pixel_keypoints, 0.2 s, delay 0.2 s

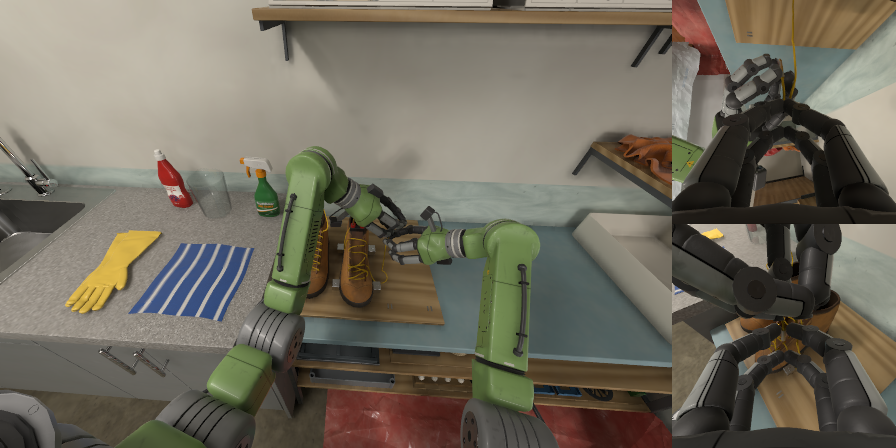R 145 54 649, -67 8 74, 60 -53 60, 4, tips 19 -10 147, 18 10 147, -18 6 148, -18 -7 148. L 141 -1 607, 73 37 57, -10 -76 64, 0, tips 19 5 147, 18 -6 148, -18 -5 149, -18 6 149. Base. Camera 719, 1 -74 -67

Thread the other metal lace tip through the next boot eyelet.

R600528500554533504557527497t500508498i500490496m500490495r500510495 Lt500489495i500518491m500519490r500482491 B500500500
